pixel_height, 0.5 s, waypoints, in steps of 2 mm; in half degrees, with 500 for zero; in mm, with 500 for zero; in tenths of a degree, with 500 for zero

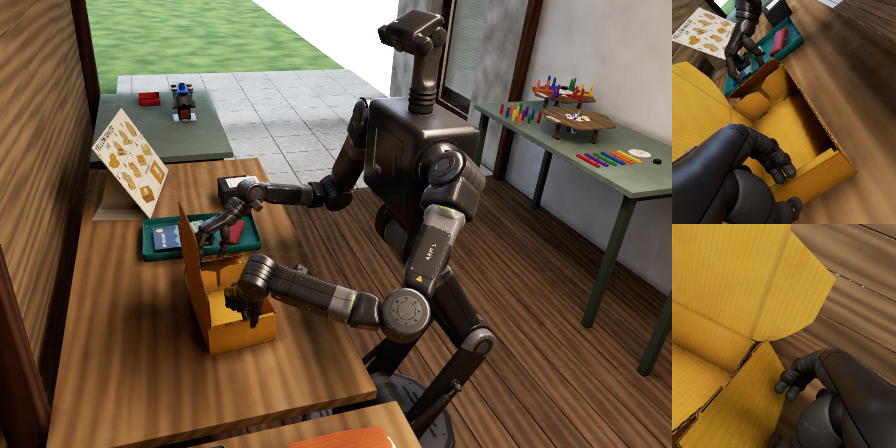R -317 856 1316, -9 92 -37, -86 -26 -44, 39, tips 7 20 124, 24 74 125, 6 74 125, -10 40 66, -22 39 60. L -162 830 1019, -2 100 1, 44 2 -90, 19, tips 15 -30 125, 24 -63 125, 7 -65 125, -10 -40 66, -21 -39 59. Base. Camera 1728, 2 48 87, 100 -5 0

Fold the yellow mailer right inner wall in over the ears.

R213258445482468487504t522497501i499500500m500499500r500500499l500500499 L250321443498500499509t500500500i502482503m500500500r500500500l500500500 B500500500
